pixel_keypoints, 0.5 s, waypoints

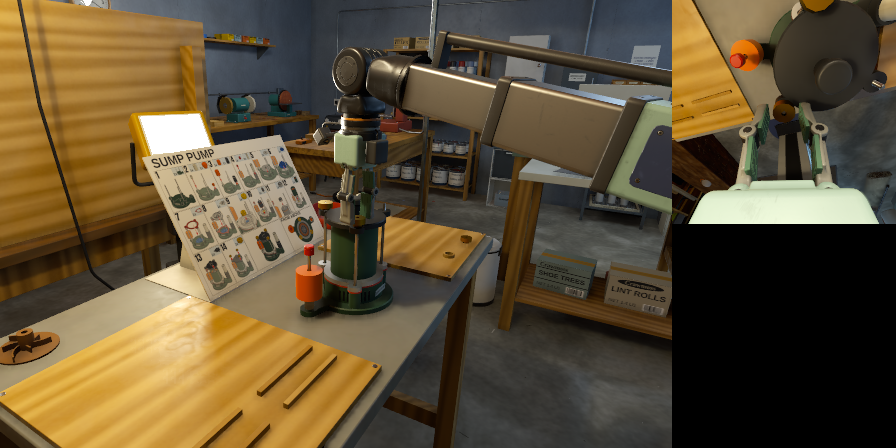R 37 -20 748, -2 95 32, 70 -22 68, 37. Base. Camera 406, 2 -95 -32

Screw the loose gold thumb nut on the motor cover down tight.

R523376501529488494512474506 B500500500
